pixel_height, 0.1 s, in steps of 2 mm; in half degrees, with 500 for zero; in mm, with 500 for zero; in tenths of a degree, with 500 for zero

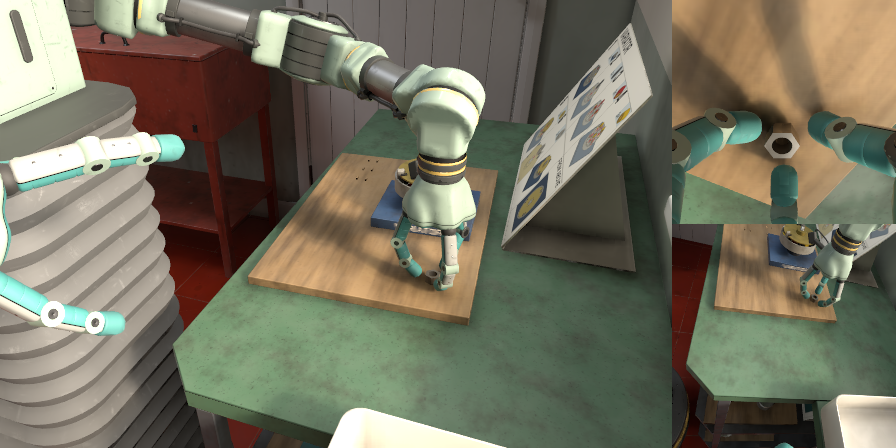R -183 208 361, 48 45 76, 78 18 -60, 142, tips 0 -82 147, 71 41 147, -71 41 147. L 124 471 636, 0 100 -1, 75 1 66, 34, tips 0 25 146, 21 -12 146, -22 -13 146. Base. Camera 1323, -1 52 85, 100 3 0

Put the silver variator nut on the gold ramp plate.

R099213558500500500500 L432270426500500500493t500496500i496502500m504502500 B500500500
